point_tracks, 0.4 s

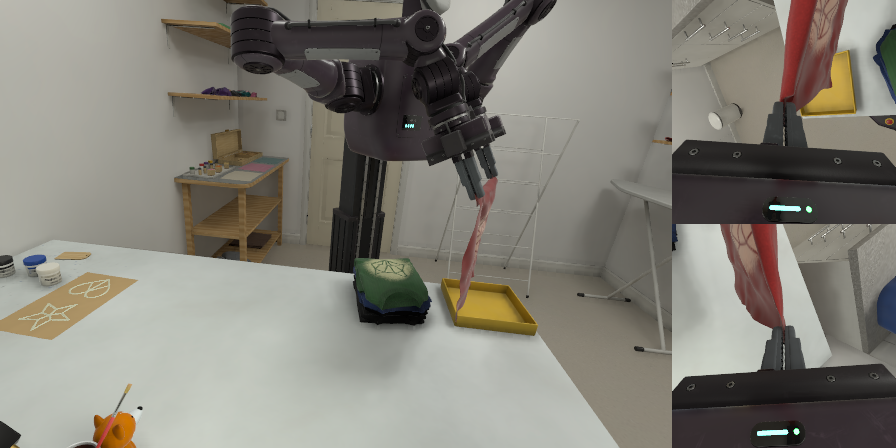R 252 -58 619, 37 93 8, 79 -27 -56, 2. L 373 -124 824, 37 93 7, -79 27 55, 2. Base. Camera 548, 7 -94 -34
0: (451.8, 127.8, 0.609)
1: (468.6, 192.7, 0.625)
2: (481.1, 188.8, 0.613)
10: (473.3, 124.3, 0.815)
11: (485.7, 173.2, 0.830)
12: (495.2, 169.9, 0.818)
base: (0.000, 0.000, 0.000)

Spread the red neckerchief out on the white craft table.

0: (453.8, 128.0, 0.610)
1: (469.5, 193.2, 0.626)
2: (483.7, 188.7, 0.612)
10: (474.8, 124.5, 0.816)
11: (486.6, 173.6, 0.831)
12: (497.1, 170.0, 0.818)
base: (-0.009, -0.010, -0.023)
